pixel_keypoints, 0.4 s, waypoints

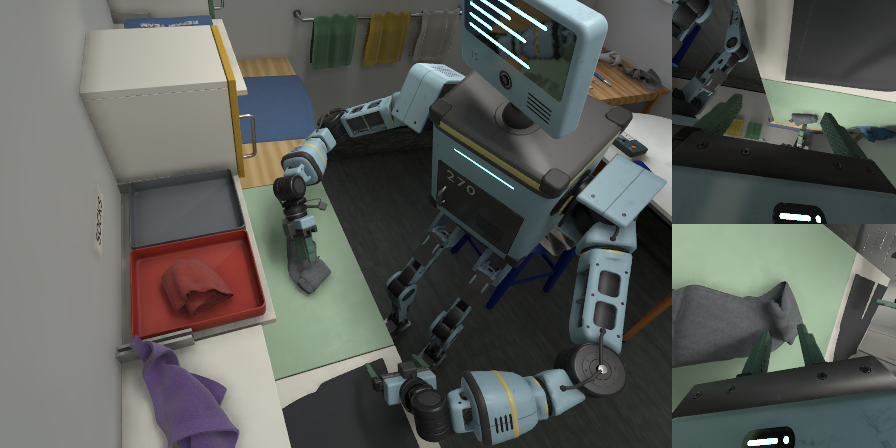R -85 97 1176, 23 96 19, 59 2 -81, 37. L 135 338 967, -23 -12 97, -97 10 -22, 110. Base. Camera 1012, 10 -65 -75

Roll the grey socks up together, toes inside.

R484496459473543486488559488 L575747500 B500500500
